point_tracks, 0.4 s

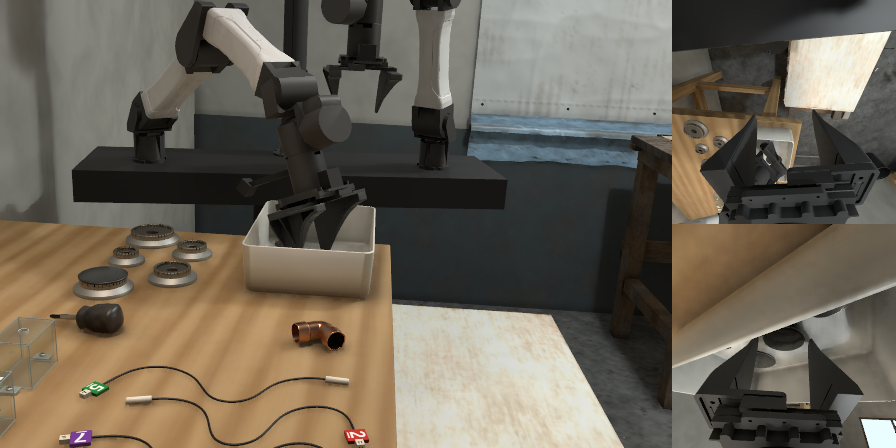R -42 45 1118, 27 96 2, 64 -19 74, 68. L 36 -216 1328, -6 96 27, 99 2 14, 75. Camera 384, 5 -96 -29
0: (287.0, 176.7, 1.116)
1: (288.2, 258.5, 1.086)
2: (326.3, 245.9, 1.151)
10: (359.1, 37.0, 1.296)
11: (380.1, 105.9, 1.334)
12: (328.8, 103.5, 1.321)

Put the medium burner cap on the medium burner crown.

0: (287.0, 176.7, 1.116)
1: (293.7, 256.7, 1.095)
2: (321.4, 247.5, 1.142)
